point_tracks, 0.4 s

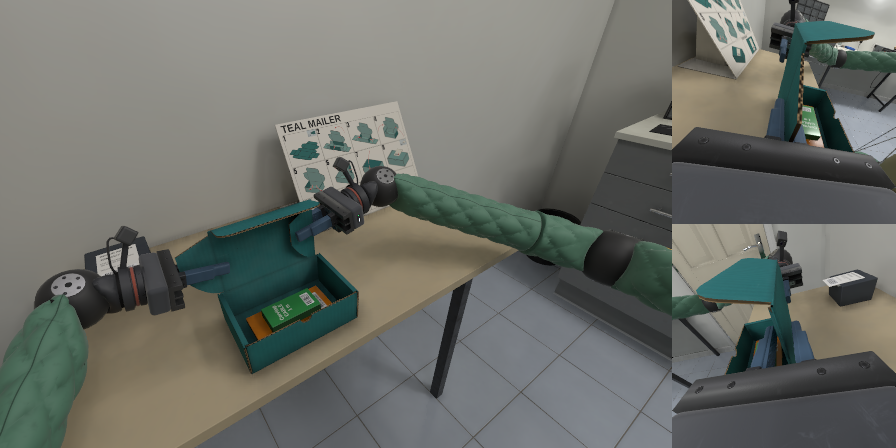R -73 13 646, -82 45 -36, -55 -43 71, 22. L -204 76 589, 83 -16 54, 55 44 -71, 3. Base. Camera 504, -2 -84 -54
0: (346.8, 203.1, 0.689)
1: (302.5, 234.7, 0.631)
2: (292.3, 225.0, 0.661)
10: (143.7, 283.2, 0.525)
11: (222.4, 269.2, 0.581)
12: (218.6, 262.5, 0.597)
base: (0.000, 0.000, 0.000)

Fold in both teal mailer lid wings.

0: (347.6, 203.1, 0.690)
1: (300.3, 231.8, 0.640)
2: (295.5, 227.2, 0.655)
10: (144.7, 283.0, 0.525)
11: (223.1, 268.7, 0.583)
12: (219.7, 262.7, 0.597)
